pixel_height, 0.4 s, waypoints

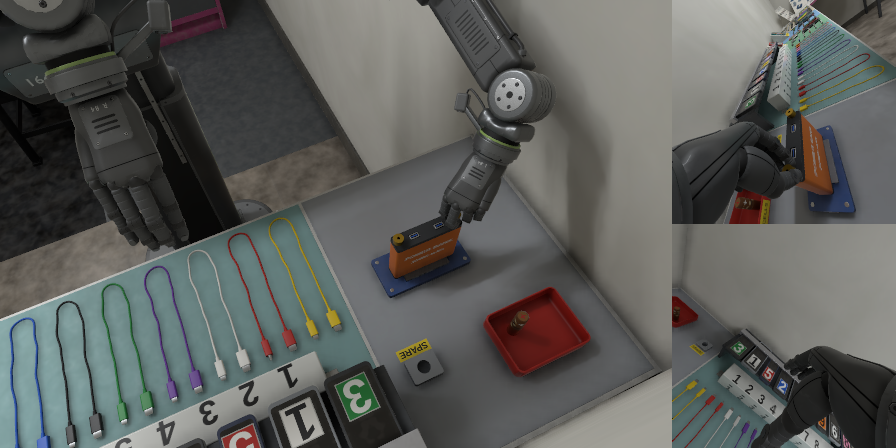R -200 395 281, 0 100 0, 40 0 -92, 81, tips 13 -10 103, 18 89 104, 3 90 105, -11 90 102, -24 88 86. L 146 646 404, 0 100 0, 62 0 78, 5, tips 20 -31 104, 19 -48 105, 4 -47 105, -9 -35 48, -18 -34 43. Base. Camera 774, -5 85 52, 100 6 0

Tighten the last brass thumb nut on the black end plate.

R165195379500500500500 L455212130500500500505t500503500i500497500m499498500r500500500l500501501 B500500500
